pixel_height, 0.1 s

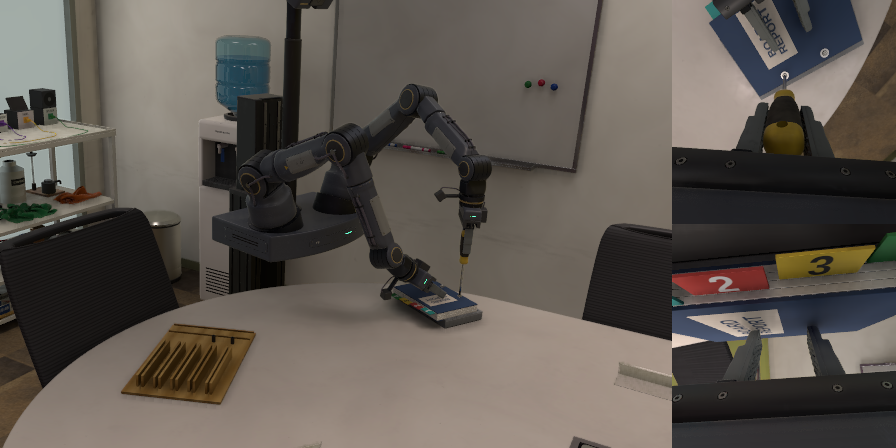R 319 774 1860, 69 58 43, -52 0 85, 46. L 391 639 1855, 0 100 1, 6 -1 100, 31. Base. Camera 836, 2 30 95, 100 -5 0

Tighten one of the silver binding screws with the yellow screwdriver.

R434290059500500501500 L464247194499548500469 B500500500
